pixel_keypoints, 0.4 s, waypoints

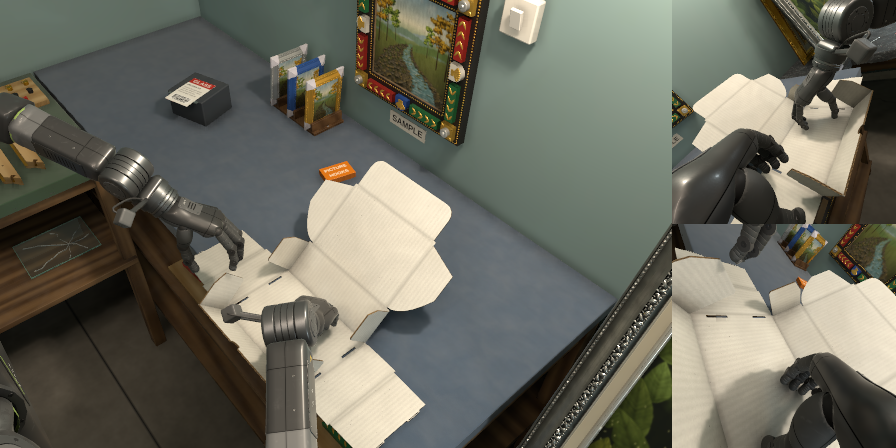R -55 211 1085, 1 71 71, 23 -69 68, 65, tips 14 7 124, 21 87 125, 4 87 125, -12 87 122, -28 89 109. L -225 74 1101, 14 83 54, -99 11 9, 57, tips 14 -11 124, 21 -82 125, 4 -83 125, -12 -83 122, -28 -86 109. Base. Camera 928, 0 -71 -70

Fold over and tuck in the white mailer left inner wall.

R465619506463703512474654502t503509501i500500500m500500500r500500500l500500500 L341467518348550522385546503t500500500i500500500m500500500r500500500l500500500 B500500500
